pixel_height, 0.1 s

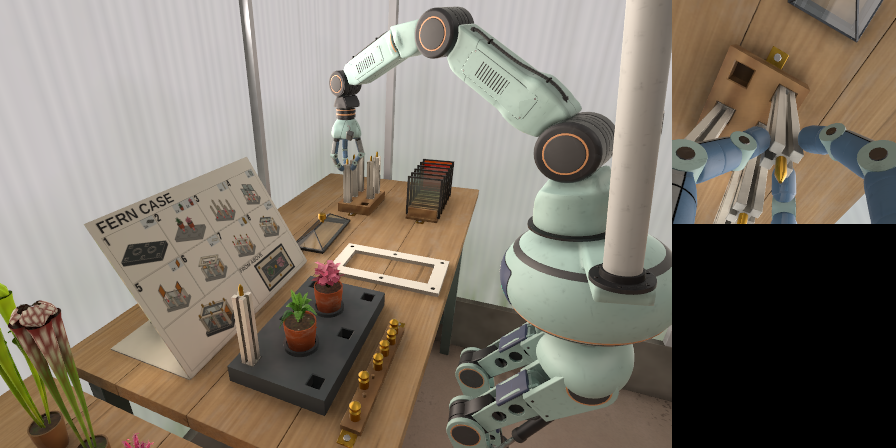R 27 350 1212, 1 100 0, -91 1 41, 24, tips 0 -20 147, 18 10 147, -18 10 147. Base. Camera 504, -1 42 91, 100 2 0

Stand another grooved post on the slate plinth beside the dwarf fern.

R346163158500500500484t500504497i493496496m506496496 B500500500
